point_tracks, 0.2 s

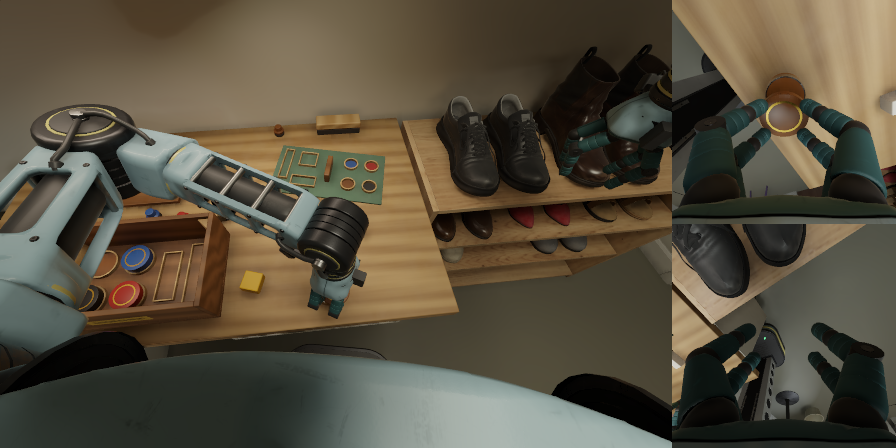R 451 -99 467, 0 50 87, 92 35 -20, 57, tips 19 -37 130, 19 36 131, -19 36 131, -19 -36 131. L -1 122 497, 1 50 87, 39 -80 46, 32, tips 19 24 130, 19 -24 130, -19 -23 130, -19 23 130. Base. Camera 1351, 0 -50 -87
0: (660.8, 108.0, 0.363)
1: (564.8, 160.9, 0.474)
2: (612.5, 174.1, 0.459)
3: (0.019, -0.037, 0.130)
4: (0.019, 0.036, 0.131)
5: (-0.019, 0.036, 0.131)
6: (-0.019, -0.036, 0.131)
10: (333.8, 264.8, 0.393)
11: (339.5, 275.3, 0.509)
12: (329.0, 300.2, 0.486)
13: (0.019, 0.024, 0.130)
14: (0.019, -0.024, 0.130)
15: (-0.019, -0.023, 0.130)
16: (-0.019, 0.023, 0.130)
base: (0.000, 0.000, 0.000)

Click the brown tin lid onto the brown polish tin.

0: (660.6, 108.0, 0.363)
1: (564.7, 160.9, 0.475)
2: (612.5, 174.0, 0.459)
4: (0.019, 0.037, 0.131)
6: (-0.019, -0.037, 0.131)
10: (333.2, 264.6, 0.395)
11: (337.6, 278.6, 0.507)
12: (330.2, 296.2, 0.490)
13: (0.018, 0.013, 0.127)
14: (0.019, -0.007, 0.125)
15: (-0.019, -0.006, 0.124)
16: (-0.019, 0.007, 0.125)
